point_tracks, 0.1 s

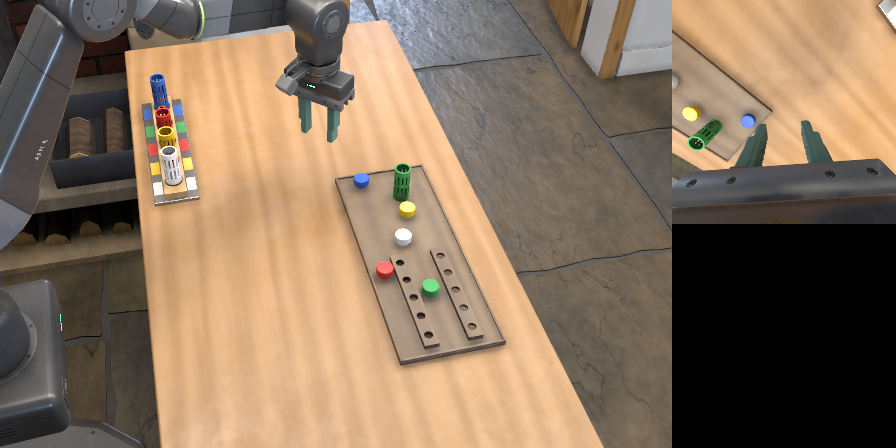R -29 -164 1457, -1 71 71, -87 -36 35, 41. Base. Camera 1040, 0 -71 -71
0: (318.0, 70.6, 1.372)
1: (333.6, 134.0, 1.446)
2: (303.3, 122.7, 1.467)
base: (0.000, 0.000, 0.000)

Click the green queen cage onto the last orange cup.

0: (349.8, 79.2, 1.366)
1: (364.2, 142.4, 1.440)
2: (333.3, 131.0, 1.461)
